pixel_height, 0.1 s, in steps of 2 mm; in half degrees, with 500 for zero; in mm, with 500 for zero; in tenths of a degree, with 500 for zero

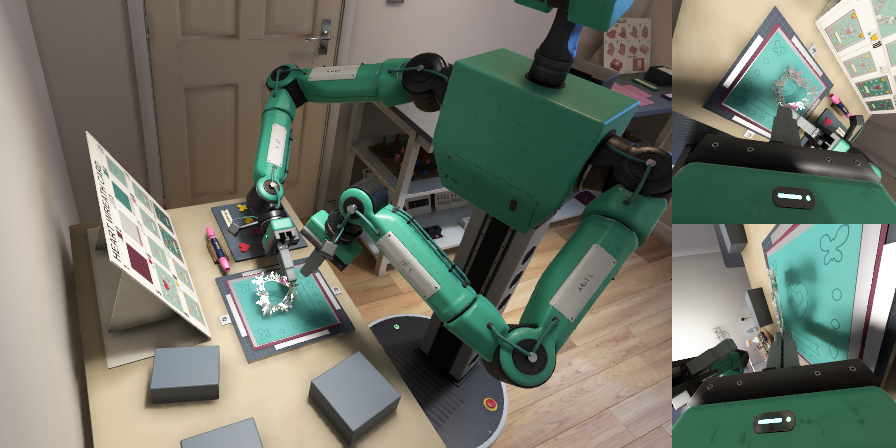R 4 760 758, 38 44 -81, -19 90 39, 1. L 36 682 707, -40 92 5, -78 -36 51, 0. Base. Camera 1666, 9 62 78, 99 -14 0

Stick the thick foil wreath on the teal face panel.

R289276453500500500499 L297282477493513476501 B500500500
